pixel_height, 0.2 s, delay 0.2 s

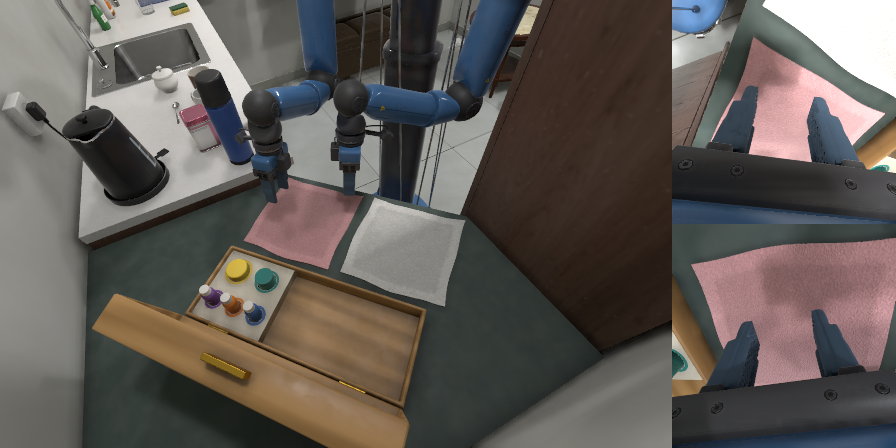R -205 583 551, -6 99 -16, 35 17 92, 52. L -15 586 564, -7 98 -17, -3 -17 -98, 49. Base. Camera 673, -7 80 60, 100 9 0

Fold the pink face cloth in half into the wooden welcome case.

R277189092500500500500 L349183088500500500500 B503492472
